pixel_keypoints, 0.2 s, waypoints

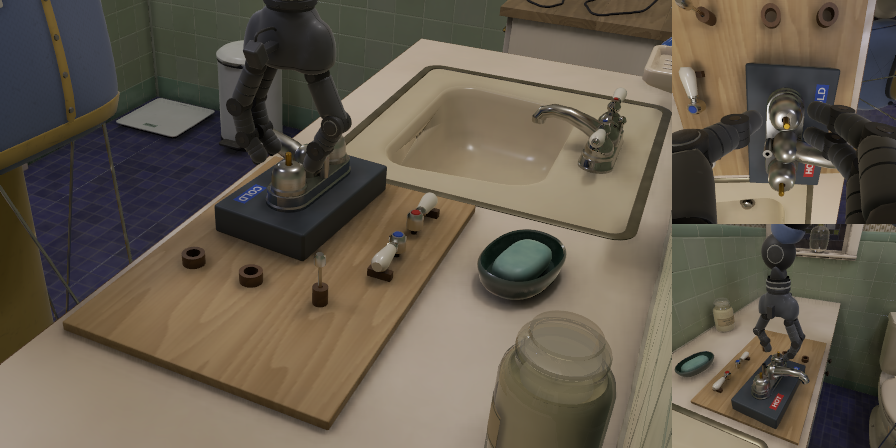R -57 -90 951, -4 86 52, -86 -29 42, 46, tips 0 -35 177, 15 34 179, -15 33 178. Camera 543, 3 -86 -52

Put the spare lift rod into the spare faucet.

R456221458478376470434356467t500500500i500500500m500499500
